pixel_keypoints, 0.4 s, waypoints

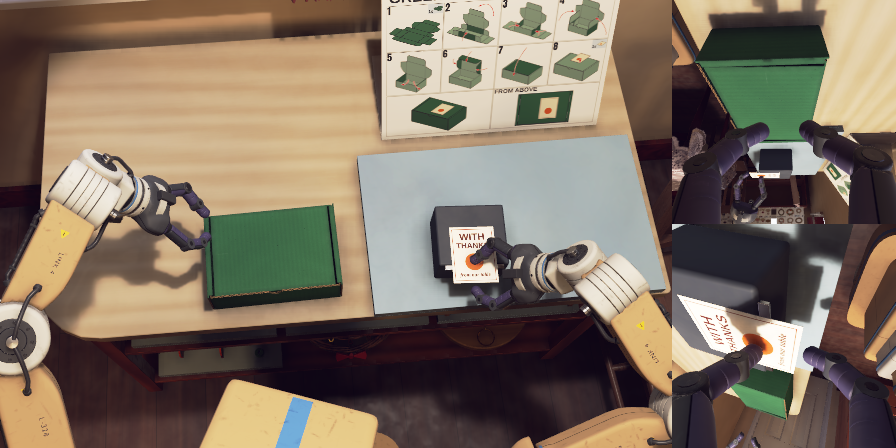R 238 87 1350, -52 9 85, 3 100 -8, 35, tips 0 -27 146, 0 24 147. L -217 0 1317, 53 26 81, -12 -92 37, 25, tips 0 22 146, 0 -21 146. Base. Camera 1389, 1 -37 -93

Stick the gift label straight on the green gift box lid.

R692571500639559500641593500t500508500i500490500 L315468500366482499368516501t500500500i500501501 B500501500
